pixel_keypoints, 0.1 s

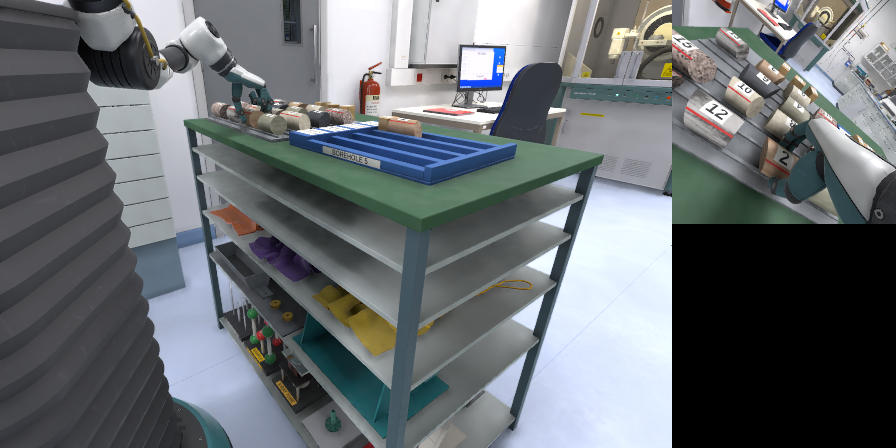R -228 -299 994, 6 89 45, 79 -32 52, 42, tips 15 18 124, 23 76 125, 6 76 125, -10 40 63, -21 39 57. Base. Camera 1060, 1 -91 -41

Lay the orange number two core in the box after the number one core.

R410246484410320489425316482t503535489i498481496m499482495r500500498l500500498 B500500500
